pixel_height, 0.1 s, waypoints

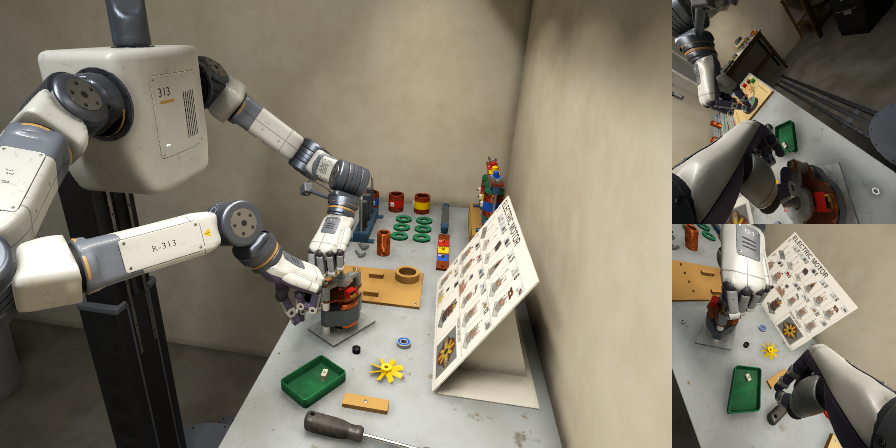R -68 466 680, -2 100 -1, 96 2 29, 0, tips 13 38 123, 19 48 125, 7 44 68, -10 41 61, -21 40 55. L -26 495 860, 6 100 -3, 47 0 88, 7, tips 17 -31 107, 18 -63 108, 7 -43 74, -10 -40 66, -22 -39 59. Base. Camera 644, 0 39 92, 100 1 0

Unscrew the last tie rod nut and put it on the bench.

R299315178500499500500t502503499i500502500m500500500r500500500l500500500 L326279146500498499501t500500500i500500500m499500500r500499500l500500500 B500500500
